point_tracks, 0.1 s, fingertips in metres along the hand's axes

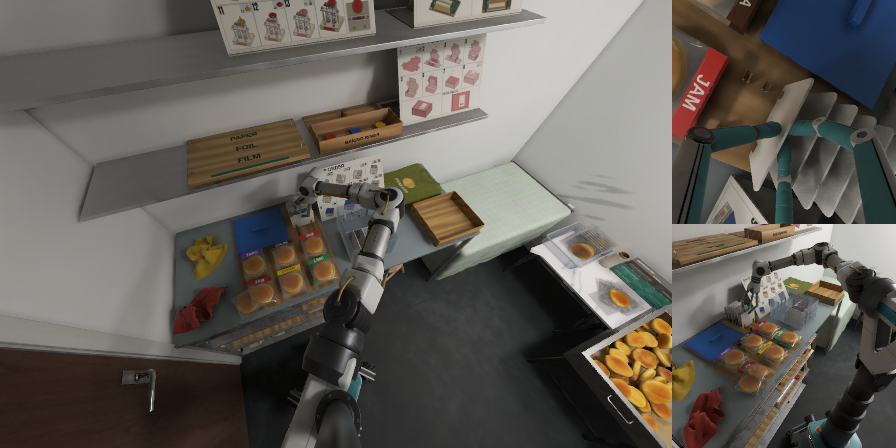R -183 -53 1213, -33 51 80, -33 -85 41, 8, tips 0 -10 199, 9 6 199, -9 6 199. Base. Head -68 56. Camera 1096, 0 -55 -84
0: (306.1, 200.0, 1.117)
1: (301.8, 215.3, 1.207)
2: (300.5, 211.0, 1.218)
3 thumb: (0.000, -0.010, 0.199)
4 index: (0.009, 0.006, 0.199)
5 middle: (-0.009, 0.006, 0.199)
base: (0.000, 0.000, 0.000)
head: (-1.190, 0.982)

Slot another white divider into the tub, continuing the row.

0: (306.1, 200.1, 1.117)
1: (301.7, 214.8, 1.209)
2: (300.6, 211.6, 1.217)
3 thumb: (0.000, -0.008, 0.199)
4 index: (0.005, 0.003, 0.199)
5 middle: (-0.006, 0.003, 0.199)
head: (-1.188, 0.982)
